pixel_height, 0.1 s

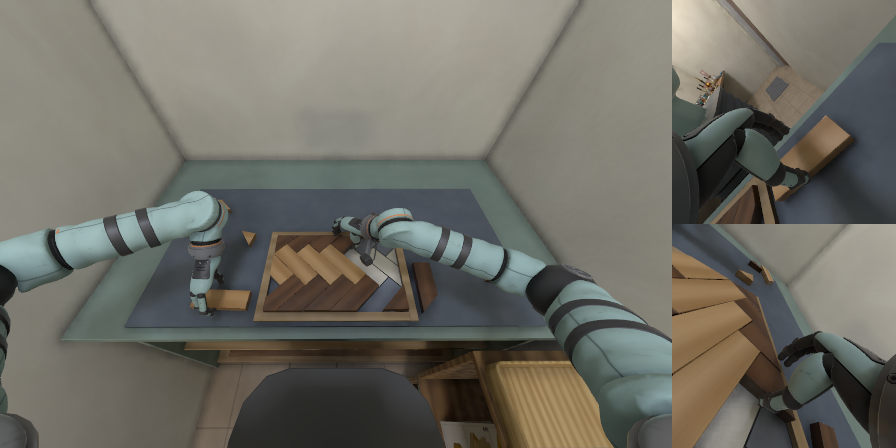R 26 525 375, -14 98 14, -69 -20 69, 51, tips 13 6 105, 20 70 105, 6 70 106. L -283 511 205, 0 100 0, 3 0 100, 56, tips 13 -5 105, 20 -74 105, 6 -74 105. Base. Head 0 45. Camera 570, 0 77 63, 100 0 0

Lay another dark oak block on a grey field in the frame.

R347235060500500500504t500499500i500503500m500504500 L214293059500500500501t500501500i500499500m500500500 B500500500
